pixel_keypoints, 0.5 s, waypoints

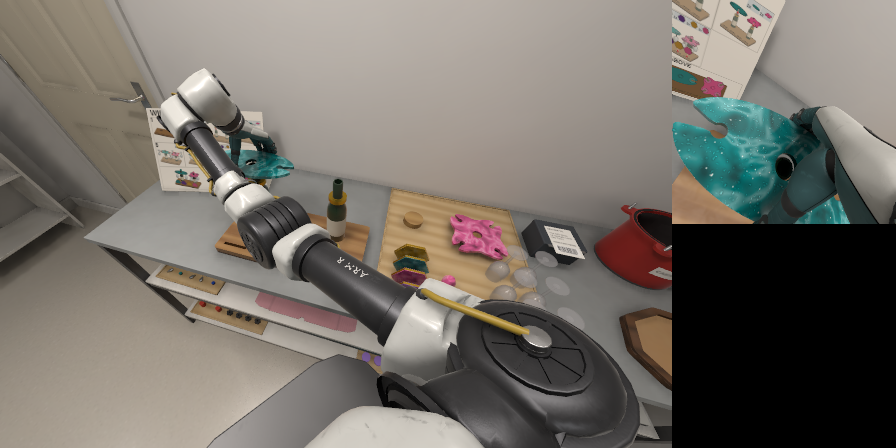R -240 -171 655, -6 74 67, 33 -61 72, 96, tips 17 -23 117, 21 110 122, 3 104 124, -13 106 121, -28 107 100. Base. Head -35 45. Camera 622, 3 -67 -74

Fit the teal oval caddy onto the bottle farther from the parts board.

R407347510t497507502i500492503m501499501r501493502 B500500500
